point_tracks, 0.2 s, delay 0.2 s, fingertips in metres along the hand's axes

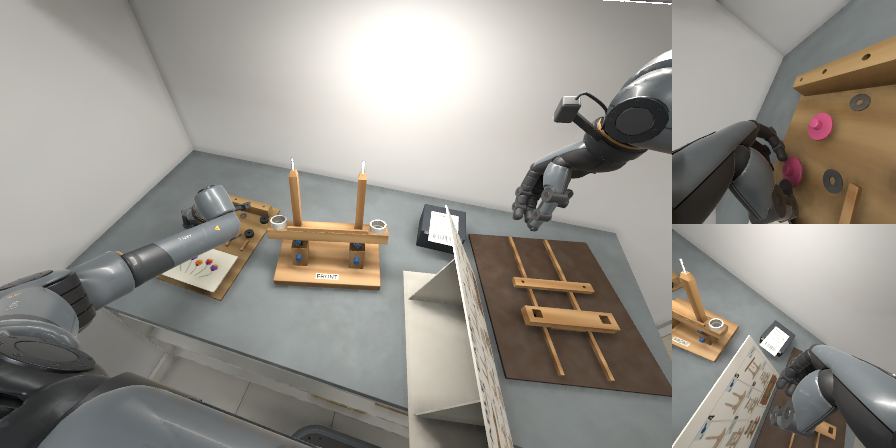R 320 -12 472, -21 90 39, 20 -36 91, 25, tips 17 26 124, 25 67 125, 6 67 125, -13 40 67. L -396 32 847, -25 76 60, 68 58 -45, 13, tips 17 -26 108, 26 -67 109, 6 -44 75, -13 -40 67. Base. Head 17 49. Camera 684, 0 -66 -75
0: (567.4, 142.6, 0.424)
1: (535.0, 220.4, 0.451)
2: (523.5, 211.5, 0.492)
3 thumb: (0.017, 0.026, 0.124)
4 index: (0.025, 0.067, 0.125)
5 middle: (0.006, 0.067, 0.125)
6 ring: (-0.013, 0.040, 0.067)
10: (200.3, 201.1, 0.775)
11: (204.2, 237.1, 0.839)
12: (198.9, 230.4, 0.854)
13 thumb: (0.017, -0.026, 0.108)
14 index: (0.026, -0.067, 0.109)
15 middle: (0.006, -0.044, 0.075)
16 ring: (-0.013, -0.040, 0.067)
base: (0.000, 0.000, 0.000)
head: (0.296, 0.855)

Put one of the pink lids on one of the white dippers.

0: (567.5, 142.7, 0.425)
1: (535.1, 220.5, 0.451)
2: (523.6, 211.5, 0.492)
4 index: (0.026, 0.067, 0.125)
6 ring: (-0.013, 0.040, 0.066)
10: (200.9, 202.4, 0.779)
11: (204.7, 238.0, 0.844)
12: (199.4, 231.4, 0.858)
14 index: (0.026, -0.067, 0.110)
15 middle: (0.006, -0.043, 0.075)
16 ring: (-0.013, -0.040, 0.066)
